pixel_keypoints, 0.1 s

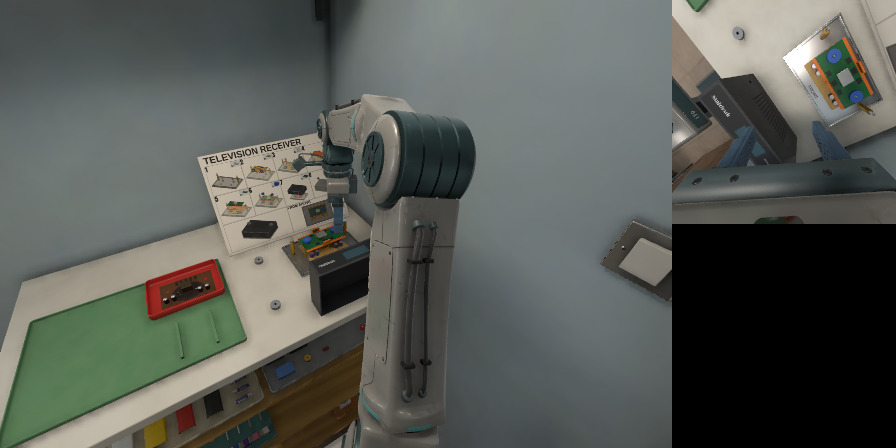R 5 -10 747, 1 87 50, -2 -50 87, 74. Base. Camera 1484, 0 -79 -61

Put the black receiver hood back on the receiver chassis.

R499441443510528437496501442 B500500500
